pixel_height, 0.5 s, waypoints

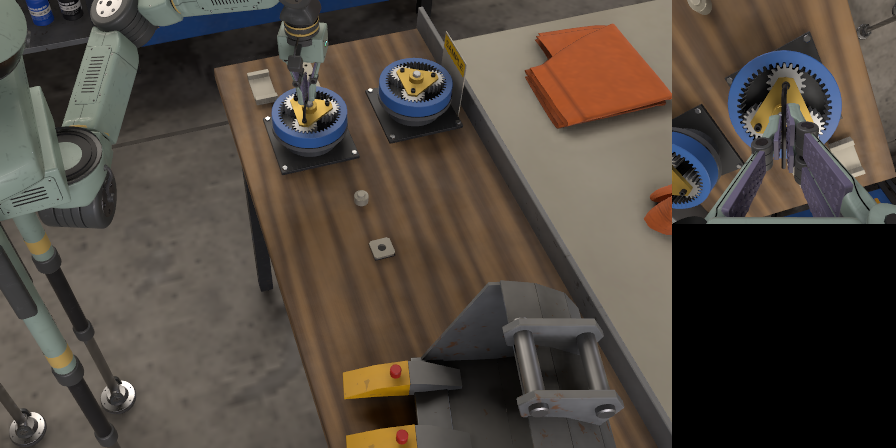R -58 1047 1150, 4 100 -2, -98 4 17, 4. Base. Camera 1181, 0 79 62, 100 0 0

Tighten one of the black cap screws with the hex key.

R318097134500599498496 B500500500
